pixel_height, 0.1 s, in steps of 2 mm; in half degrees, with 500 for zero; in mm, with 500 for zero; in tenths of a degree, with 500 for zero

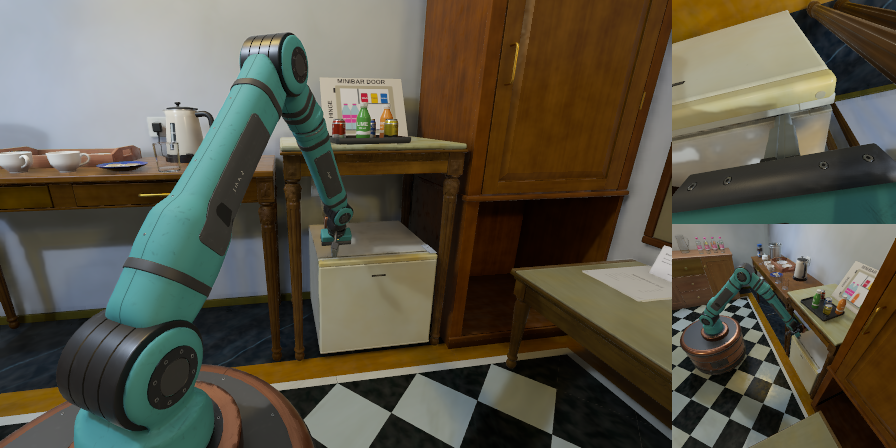R -7 508 1192, -7 90 42, -99 0 -16, 0. Base. Camera 967, 0 31 95, 100 0 0

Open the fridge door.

R334255227500500500501 B500500500
